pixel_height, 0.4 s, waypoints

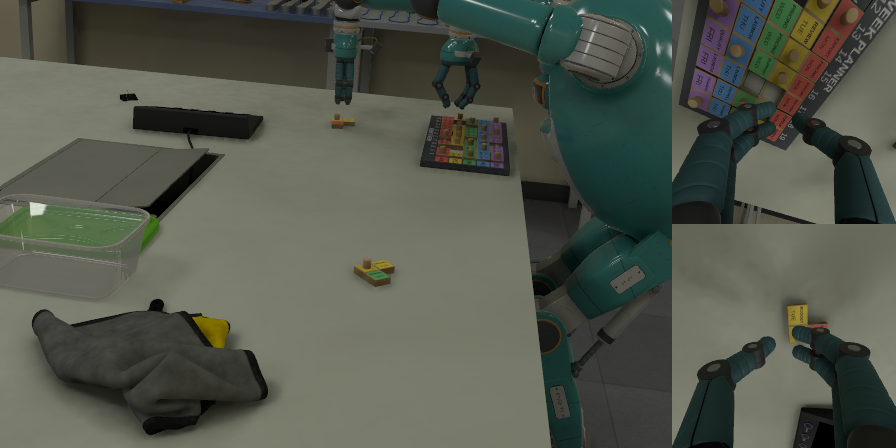R 47 475 2073, 1 100 0, 3 0 -100, 17, tips 0 -17 146, 12 16 147, -12 16 146. L 304 466 2051, -1 100 3, -95 0 -31, 16, tips 0 17 145, 12 -16 146, -12 -16 146. Base. Camera 539, 2 36 93, 100 -7 0

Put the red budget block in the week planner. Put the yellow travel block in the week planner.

R337103049500498501501t500500500i500500500m500500500 L437110077499516500501t500500500i500500500m500500500 B500500500
